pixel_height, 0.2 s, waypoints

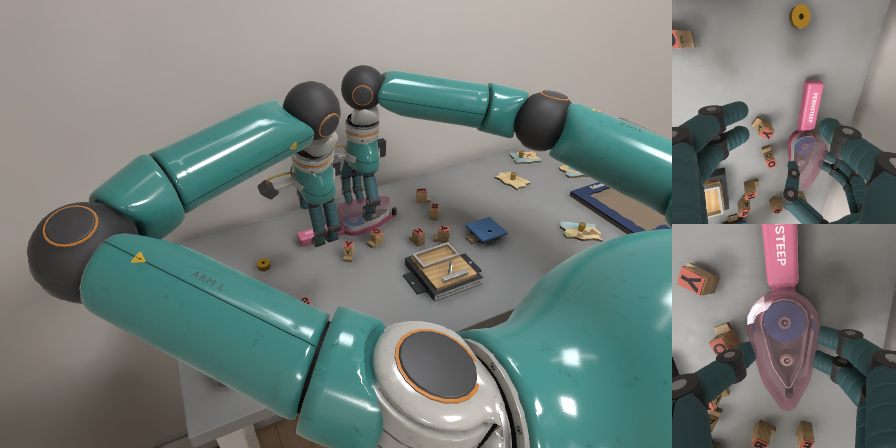R 18 522 724, -4 100 -3, -36 1 93, 43, tips 0 -30 145, 12 32 146, -12 29 146. L -65 459 604, -9 95 30, -39 -31 87, 59, tips 0 39 145, 12 -38 147, -12 -38 147. Base. Camera 573, -4 62 79, 100 6 0

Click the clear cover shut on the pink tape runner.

R360205049500500500485t500536485i500468489m500469487 L313218114500500500501t500500500i500500500m500500500 B500500500
